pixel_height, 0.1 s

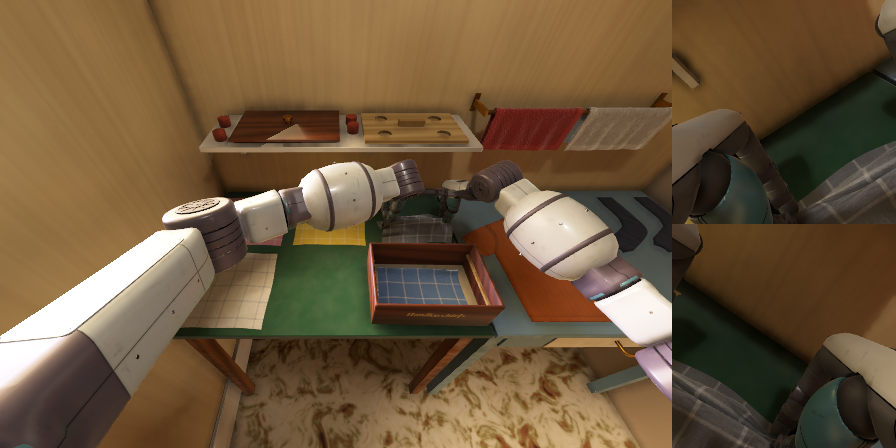R 365 597 631, 0 100 2, -2 -2 100, 0, tips 18 42 154, 26 61 154, 6 61 155. L 182 595 632, 0 100 2, 3 2 -100, 0, tips 19 -42 151, 27 -57 153, 6 -55 152. Base. Head 0 46. Camera 682, 0 72 70, 100 0 0

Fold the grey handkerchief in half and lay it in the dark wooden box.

R447209109501501500500t506530489i503482492m501491495 L390208111501502500500t505480493i501513495m500503498 B500500500
